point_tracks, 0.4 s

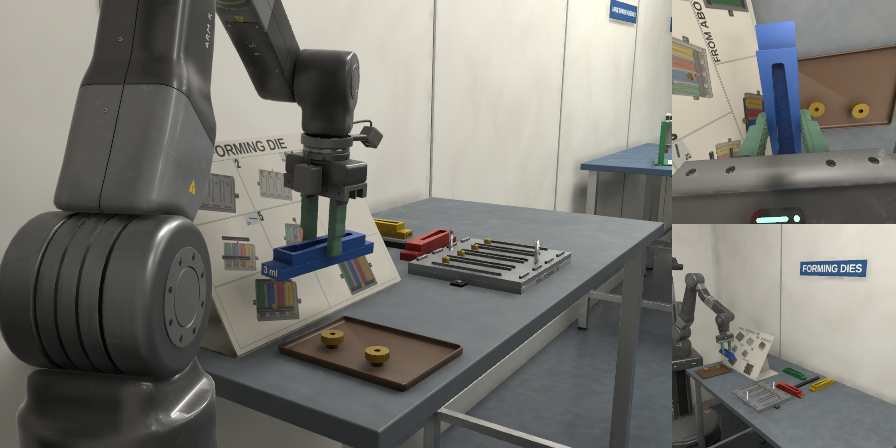R -20 27 963, -5 96 26, 76 21 -62, 36. Base. Camera 358, 0 -98 -21
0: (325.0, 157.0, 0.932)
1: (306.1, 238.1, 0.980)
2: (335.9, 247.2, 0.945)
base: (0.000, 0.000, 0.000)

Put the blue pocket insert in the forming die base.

0: (325.2, 156.1, 0.931)
1: (308.8, 238.0, 0.977)
2: (333.3, 245.4, 0.948)
base: (0.012, -0.034, 0.061)
